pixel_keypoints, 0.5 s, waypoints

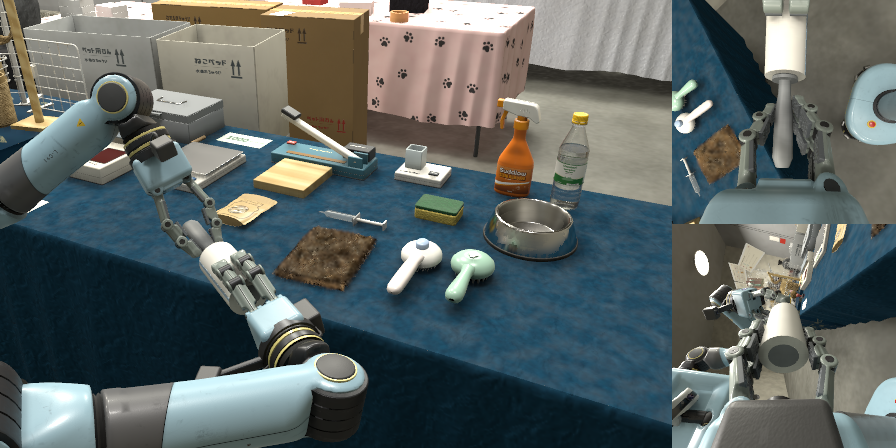R -125 73 780, -52 -42 74, 18 79 58, 50. L -182 30 863, 48 87 7, -82 48 -31, 20. Camera 646, 0 -88 -48

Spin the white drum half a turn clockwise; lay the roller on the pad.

R443663500376589504423581498 L327418500364535503377525496
